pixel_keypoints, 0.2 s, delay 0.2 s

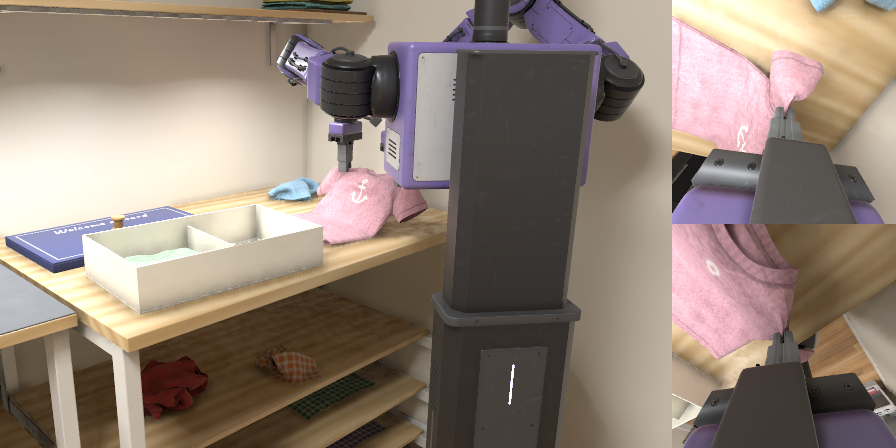R 159 -106 1604, -2 96 27, 96 -6 27, 3. L 24 -157 1779, -2 96 27, 57 -21 79, 3. Base. Camera 455, 1 -96 -27

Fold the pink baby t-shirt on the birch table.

R565340494560413495566413494 L509328495509394493506394497 B500500500
